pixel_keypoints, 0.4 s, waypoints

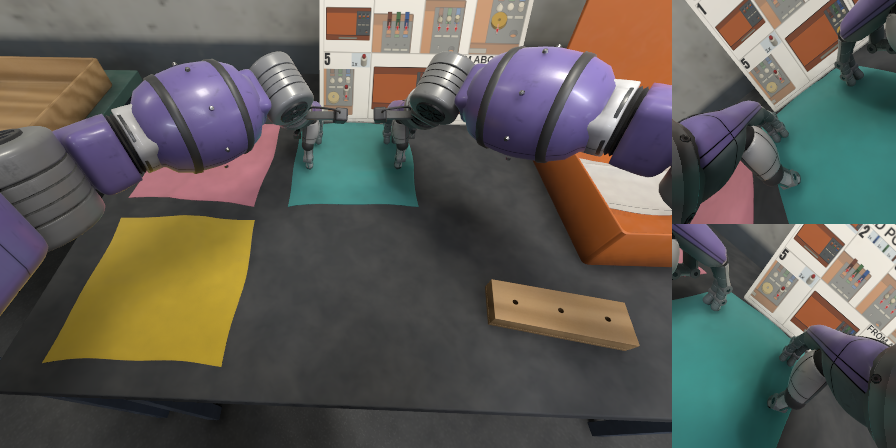R 119 -151 634, 0 57 82, -8 -82 57, 57, tips 15 11 125, 24 83 126, 7 83 126, -10 40 66. L -49 -151 635, 0 57 82, -10 81 -57, 57, tips 15 -11 125, 24 -82 125, 6 -83 126, -10 -40 66. Base. Head 0 54. Camera 445, 0 -59 -81

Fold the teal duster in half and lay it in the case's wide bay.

R568311506560409508554373502t500500500i500500500m500500500r500500500 L471310504472408507478373501t500500500i500500500m500500500r500500500 B500500500 E500500
